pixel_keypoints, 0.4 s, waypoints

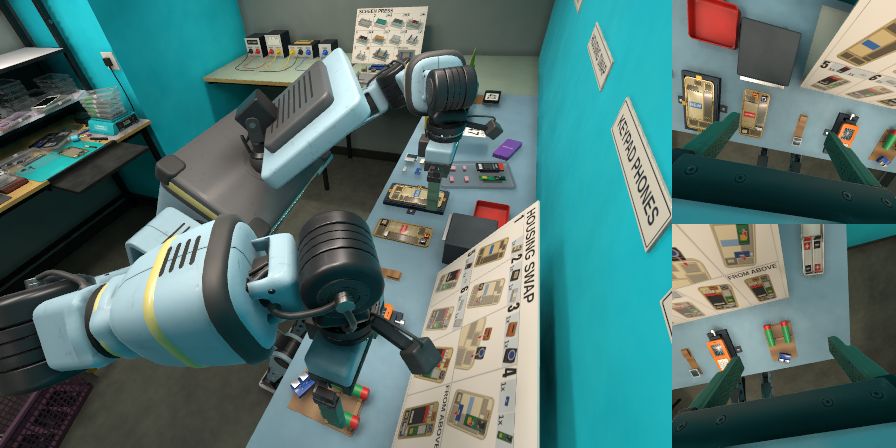R 24 187 431, 10 74 67, -40 65 -65, 110. L 217 -78 714, 10 74 67, -40 65 -65, 110. Base. Camera 672, -10 -74 -67

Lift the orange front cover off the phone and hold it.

R512624561530654524504752581 B500500500
